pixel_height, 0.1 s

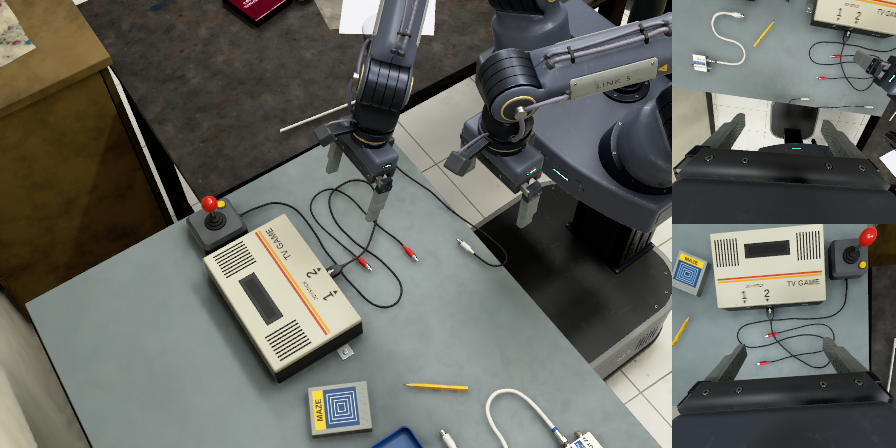R -59 1168 828, -27 95 -17, -54 0 84, 110. L 155 1021 711, 0 100 0, -58 0 82, 110. Camera 1345, -6 84 55, 100 7 0

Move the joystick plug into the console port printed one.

R350216138494501509500 L495190324
